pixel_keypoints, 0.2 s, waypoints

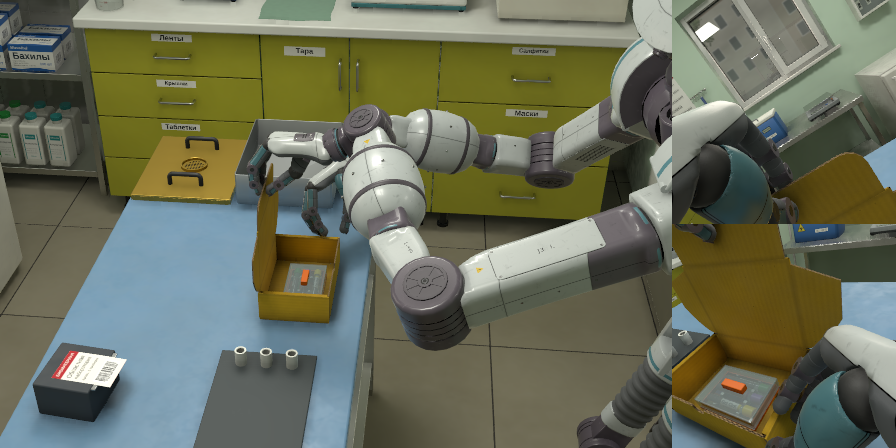R -7 6 2110, 13 98 -14, -99 12 -5, 25, tips 21 35 153, 30 80 155, 6 81 155. L -139 -78 1916, -47 71 52, 88 44 19, 0, tips 21 -48 153, 30 -68 154, 6 -68 155. Base. Camera 1247, 0 -84 -55

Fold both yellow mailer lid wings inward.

R489428501508504501485508501t500499500i499506501m500499499 L482396505446454502436443499t501486496i500507497m500506497 B501500500
